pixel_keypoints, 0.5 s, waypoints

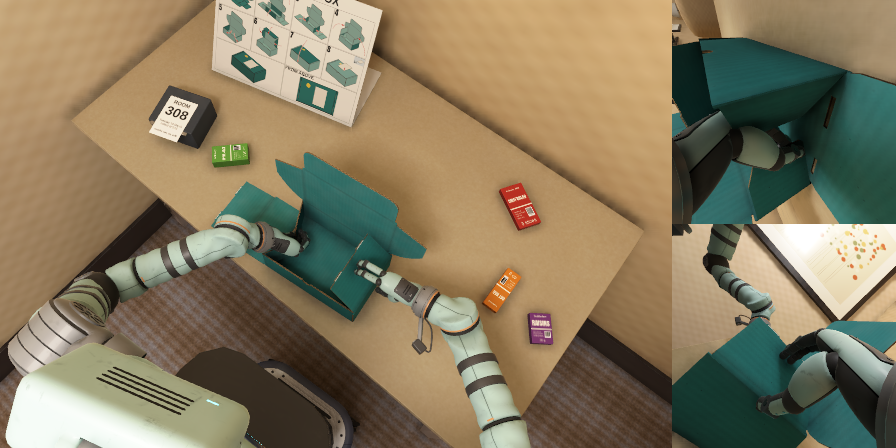R 70 117 1062, -52 -6 85, -63 -65 -44, 57, tips 13 6 104, 18 74 105, 3 77 105. L -87 24 1194, 28 -36 89, -84 -55 5, 0, tips 22 -34 104, 16 -42 104, 4 -38 101. Base. Camera 1144, -1 -37 -93

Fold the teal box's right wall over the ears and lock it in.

R565597521539597518518567521t500500500i500500500m500494500 L443547504459511503466518503t495475488i500514493m501513489 B500500500
